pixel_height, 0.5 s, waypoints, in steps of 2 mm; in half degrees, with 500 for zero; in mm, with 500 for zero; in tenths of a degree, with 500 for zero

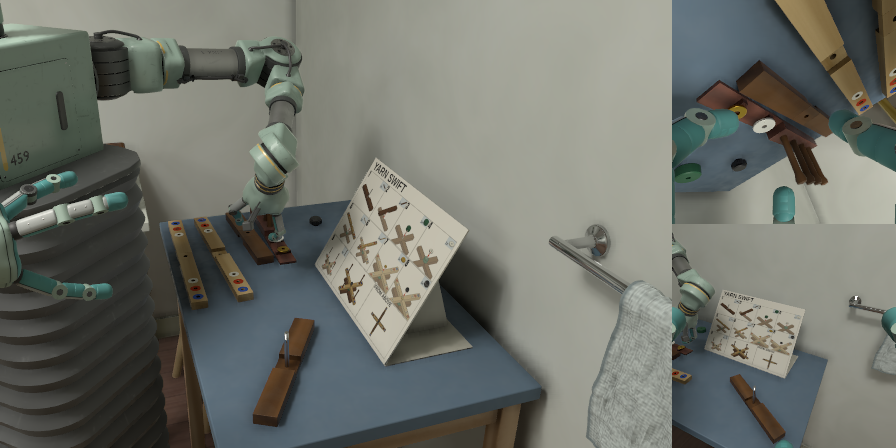R -271 308 660, 75 7 66, 58 39 -71, 142, tips 0 -82 147, 71 41 147, -71 41 147. L -152 574 1272, -19 80 57, -97 -6 -24, 73, tips 0 44 147, 39 -22 147, -39 -22 146. Base. Camera 1477, 1 42 91, 100 -2 0

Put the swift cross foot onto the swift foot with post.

R092224584 L247206435436478473501t500500500i500500500m500500500 B500500500
